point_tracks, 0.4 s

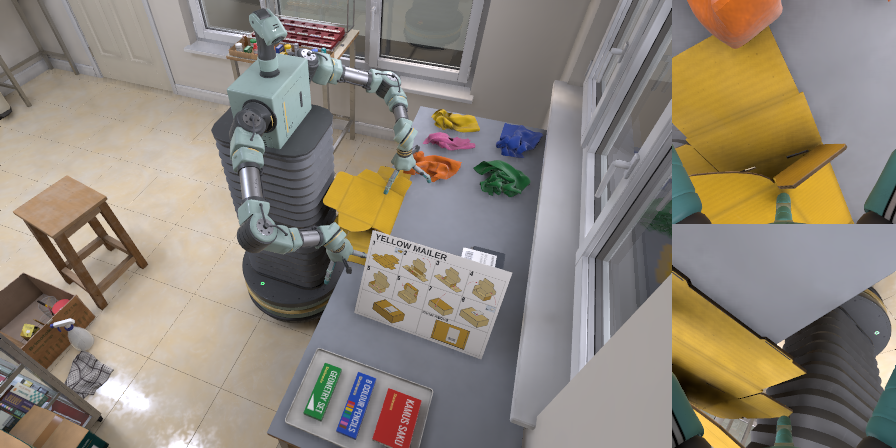R 33 132 1633, 20 39 90, -97 -3 23, 142, tips 0 -109 127, 95 55 129, -95 55 129. L 282 -184 1840, 7 65 76, 97 14 -21, 142, tips 0 109 127, 95 -55 129, -96 -56 128. Base. Camera 2036, -3 -67 -75
0: (337.6, 247.3, 1.525)
1: (365.2, 259.2, 1.614)
2: (323.0, 257.0, 1.652)
3: (0.000, -0.109, 0.127)
4: (0.095, 0.055, 0.129)
5: (-0.095, 0.055, 0.129)
10: (403.0, 157.9, 1.749)
11: (420.9, 181.8, 1.824)
12: (382.6, 177.3, 1.857)
13: (0.000, 0.109, 0.127)
14: (0.095, -0.055, 0.129)
15: (-0.096, -0.056, 0.128)
base: (0.000, 0.000, 0.000)

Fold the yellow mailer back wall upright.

0: (338.8, 249.0, 1.532)
1: (363.8, 261.6, 1.628)
2: (321.6, 257.3, 1.656)
3: (0.000, -0.102, 0.132)
5: (-0.096, 0.055, 0.129)
10: (402.1, 162.2, 1.757)
11: (421.6, 182.8, 1.836)
12: (383.4, 180.2, 1.872)
15: (-0.089, -0.042, 0.135)
